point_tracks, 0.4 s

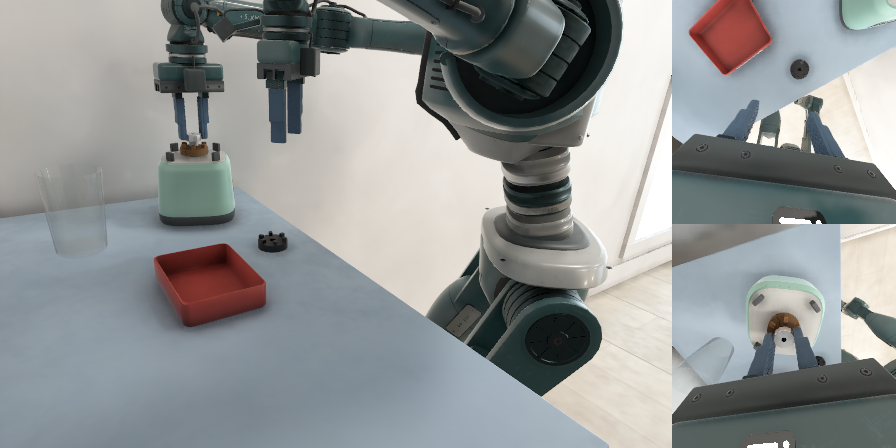R -263 -168 857, -4 93 36, 85 -16 51, 27. L -72 -138 681, -3 93 36, 20 -35 92, 67. Base. Camera 330, 4 -93 -37
0: (187.2, 62.5, 0.814)
1: (179.1, 132.2, 0.845)
2: (204.6, 130.6, 0.869)
10: (285.3, 40.4, 0.638)
11: (294.4, 124.1, 0.721)
12: (276.6, 133.8, 0.641)
base: (0.000, 0.000, 0.000)

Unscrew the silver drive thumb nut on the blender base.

0: (186.5, 62.5, 0.813)
1: (189.8, 132.3, 0.848)
2: (194.0, 130.3, 0.867)
10: (285.2, 40.3, 0.637)
11: (294.3, 123.9, 0.721)
12: (276.4, 133.7, 0.641)
